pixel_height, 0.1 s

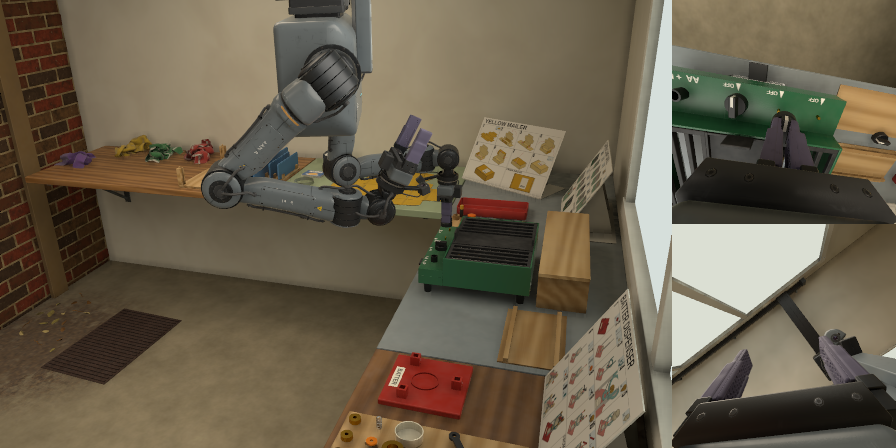R 169 335 1363, 45 -89 -2, -9 -7 99, 94. L 329 773 1905, 0 100 1, 35 -1 94, 11. Base. Camera 932, -2 38 93, 100 5 0

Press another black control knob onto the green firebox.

R418127598 L444224137499500500489 B500500500
